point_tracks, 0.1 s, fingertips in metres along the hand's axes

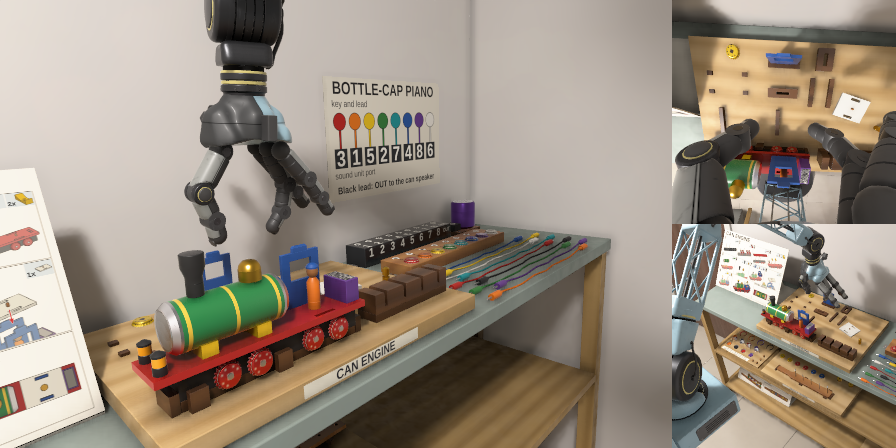R -126 -1 638, -3 96 26, 73 -16 66, 66, tips 0 -46 176, 30 125 157, 0 44 178, -30 124 157. Camera 280, -6 -98 -19
0: (244.2, 136.4, 0.607)
1: (218.5, 227.6, 0.609)
2: (271.3, 218.0, 0.667)
3 thumb: (0.000, -0.046, 0.176)
4 index: (0.030, 0.125, 0.157)
5 middle: (0.000, 0.044, 0.178)
6 ring: (-0.030, 0.124, 0.157)

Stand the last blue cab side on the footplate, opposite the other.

0: (228.2, 145.5, 0.636)
1: (201.1, 231.0, 0.644)
2: (252.5, 221.3, 0.702)
4 index: (0.030, 0.124, 0.158)
